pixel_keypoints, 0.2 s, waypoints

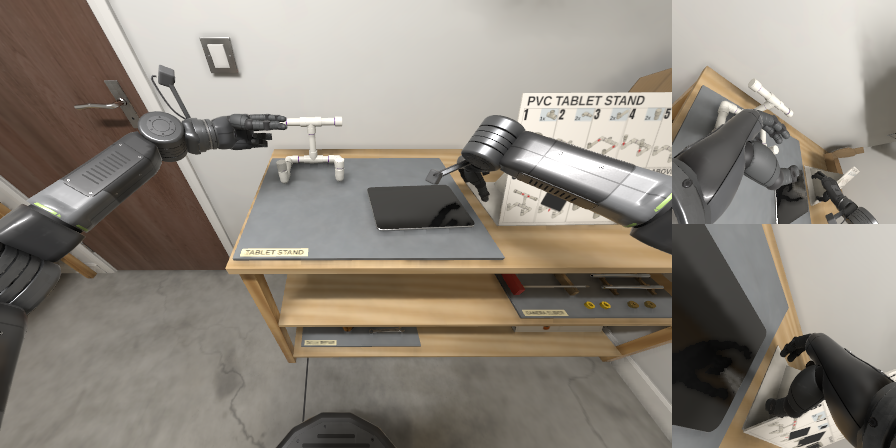R 363 -97 579, 57 56 60, -2 -72 69, 70, tips 15 4 124, 24 89 125, 6 89 125, -10 40 66, -21 39 60. L -133 -229 513, 100 -1 0, 0 48 -88, 44, tips 15 -17 124, 23 -76 125, 6 -76 125, -10 -40 66, -21 -40 59. Base. Head 0 35. Camera 409, 0 -71 -71

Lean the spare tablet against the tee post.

R623413548641476549627447536i500499500m500500500r500501499l499500500 L390351501438352506445348494t500500500i501500500m501501500r500500500l500500499 B500500500 E499501
